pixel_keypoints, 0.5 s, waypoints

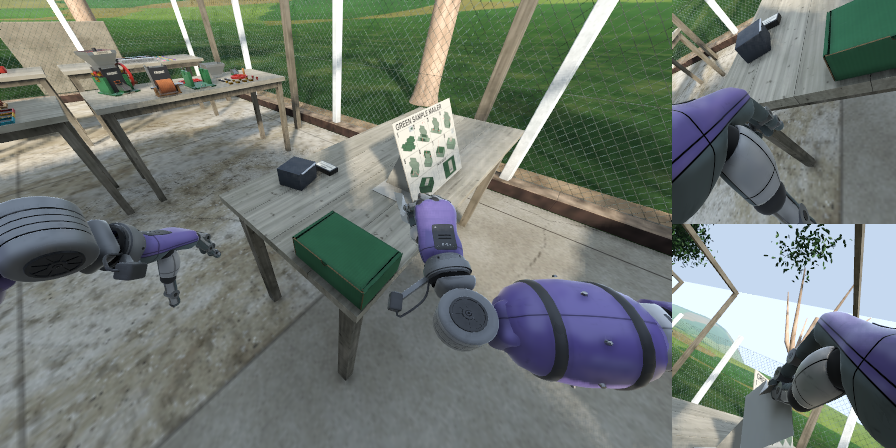R 153 -28 455, 0 -29 96, 0 -96 -29, 0, tips 16 43 124, 22 50 126, 5 45 122, -12 48 120. L -276 99 443, -1 76 65, -21 64 -74, 96, tips 15 12 123, 21 -105 125, 4 -106 125, -12 -106 122. Base. Head 0 43. Camera 1291, 0 -73 -68

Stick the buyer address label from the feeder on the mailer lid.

R599505502573485502574471502t504518493i496482492m500500499r500500500 L332506501t500500500i500499499m500500500 B520589411
